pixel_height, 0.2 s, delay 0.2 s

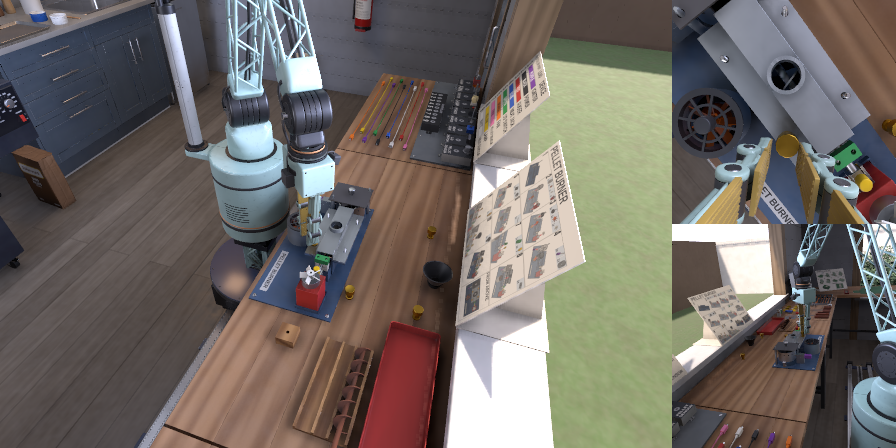R -46 711 765, 0 100 0, 45 -1 -89, 30. Base. Camera 823, 2 66 75, 100 -3 0

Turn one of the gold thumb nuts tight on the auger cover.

R318229112500500501499 B500500500
